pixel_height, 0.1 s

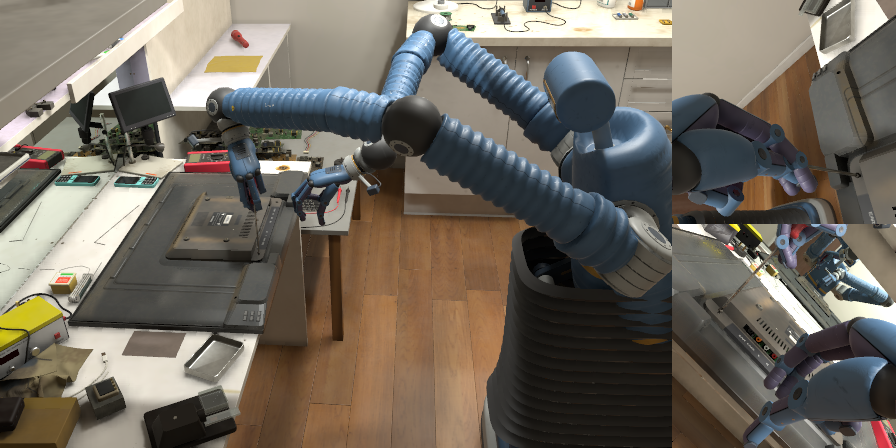R -81 865 1460, -34 94 -1, -94 -34 -3, 35, tips 15 17 144, 24 66 142, 7 66 142, -8 32 70. L -216 779 1379, 18 98 6, -30 -1 95, 0, tips 16 -50 142, 24 -36 140, 6 -46 142, -9 -36 58. Camera 952, -1 52 85, 100 3 0

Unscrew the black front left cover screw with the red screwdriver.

R312216087500500500500t500500500m500500500r500500500 L252204171500500499500t501476492i494509495m499522487r500500501
